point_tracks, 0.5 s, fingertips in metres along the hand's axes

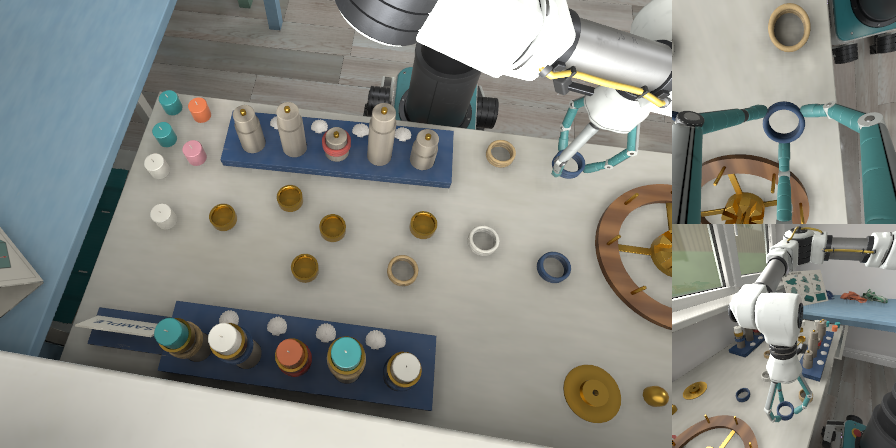R 399 -106 818, 3 39 92, 78 -58 22, 45, tips 0 -29 199, 25 14 199, -26 15 199. Base. Camera 779, -3 -38 -92
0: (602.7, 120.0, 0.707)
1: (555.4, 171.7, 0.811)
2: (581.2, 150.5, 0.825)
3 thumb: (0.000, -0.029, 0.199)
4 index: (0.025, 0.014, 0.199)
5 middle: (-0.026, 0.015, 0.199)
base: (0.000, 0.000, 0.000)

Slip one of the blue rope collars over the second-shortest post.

0: (527.2, 87.2, 0.662)
1: (489.0, 142.0, 0.769)
2: (514.4, 128.3, 0.777)
3 thumb: (0.000, -0.017, 0.196)
4 index: (0.010, 0.006, 0.195)
5 middle: (-0.011, 0.005, 0.194)
